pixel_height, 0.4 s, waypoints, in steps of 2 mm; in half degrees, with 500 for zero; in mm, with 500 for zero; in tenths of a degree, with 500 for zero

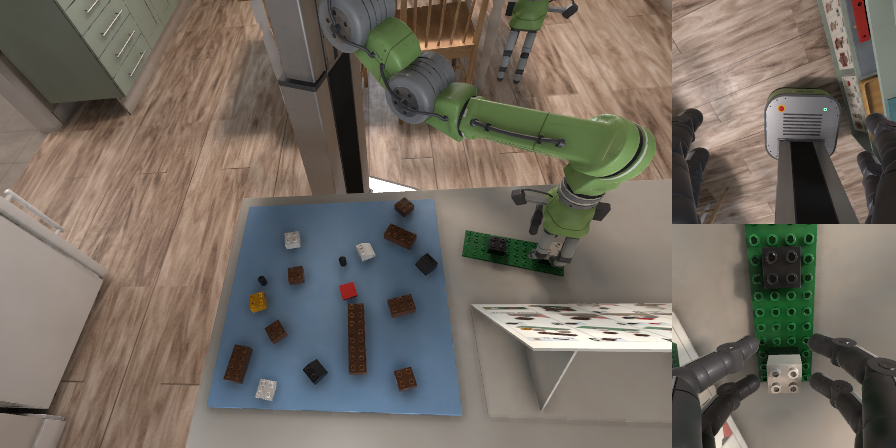R 319 649 354, 0 100 0, 30 0 95, 39, tips 18 -28 146, 18 28 147, -18 30 146, -18 -29 146. L 374 578 840, 0 100 0, -43 0 -90, 126, tips 18 74 147, 18 -74 147, -18 -74 147, -18 74 147. Base. Camera 1565, -11 83 55, 99 13 0

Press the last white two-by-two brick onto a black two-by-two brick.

R533242474500497500499t500500500i500501500m500499500r500501500 L514058494500500500500
